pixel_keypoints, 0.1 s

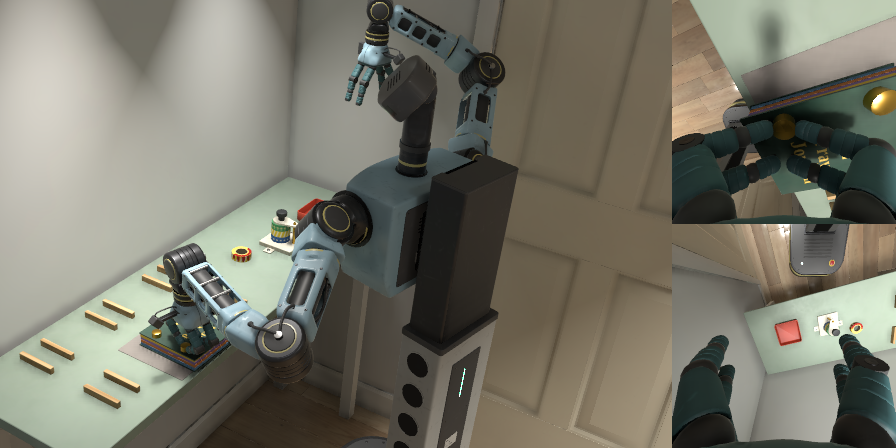R 91 -338 2073, -8 87 48, -69 30 -66, 112, tips 19 -66 131, 19 66 131, -19 66 131, -19 -66 131. L -304 265 1707, -2 85 53, -65 -41 64, 16, tips 19 16 109, 19 -16 108, -19 -11 106, -19 10 106. Base. Camera 1104, 8 -87 -48

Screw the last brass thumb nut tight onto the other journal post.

R539237500550297500517312500t500500500i500500500m500500500r500500500 L354620497360685493359694495t500497499i500505497m500500500r500500500 B500500500
